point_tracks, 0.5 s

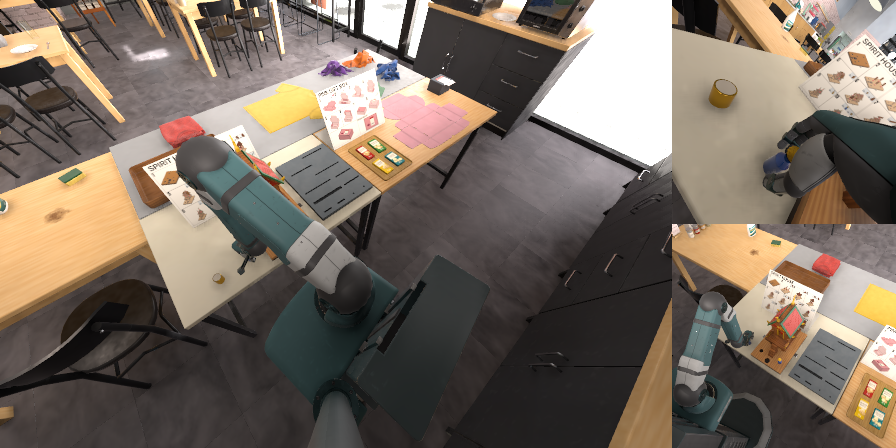R -360 132 922, 0 53 85, -83 -48 30, 42, tips 15 18 124, 21 75 126, 4 76 125. Base. Head -51 58. Camera 864, 0 -53 -85
0: (236.1, 241.7, 0.820)
1: (252.4, 259.1, 0.913)
2: (241.6, 251.3, 0.931)
3: (0.015, 0.018, 0.124)
4: (0.021, 0.075, 0.126)
5: (0.004, 0.076, 0.125)
base: (0.000, 0.000, 0.000)
head: (-0.886, 1.012)

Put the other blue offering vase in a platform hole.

0: (236.2, 241.6, 0.821)
1: (250.9, 258.0, 0.916)
2: (243.2, 252.4, 0.929)
3: (0.016, 0.028, 0.124)
4: (0.021, 0.065, 0.126)
5: (0.004, 0.066, 0.125)
head: (-0.885, 1.012)
